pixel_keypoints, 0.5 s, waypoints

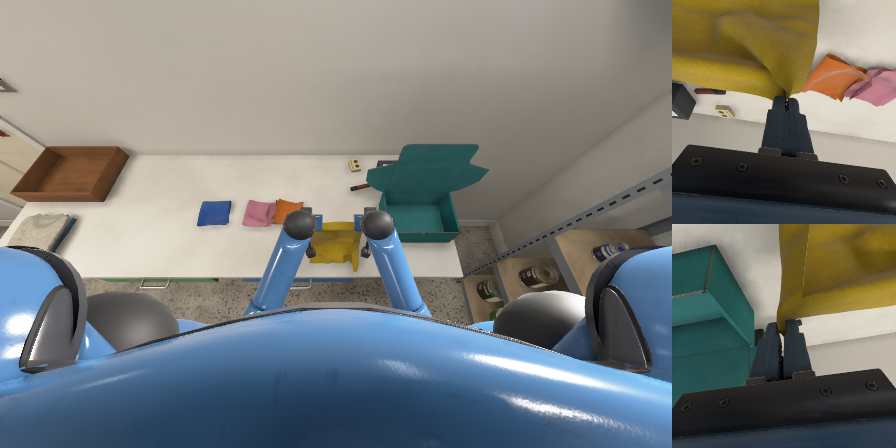R 101 -10 771, -1 -6 100, -100 0 -1, 8. L -89 -10 770, 0 -6 100, -100 0 0, 2. Base. Head 0 63. Camera 872, 0 -46 -89

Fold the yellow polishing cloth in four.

R530478617528479600523479600 L472478617474479600478479600 B500500500
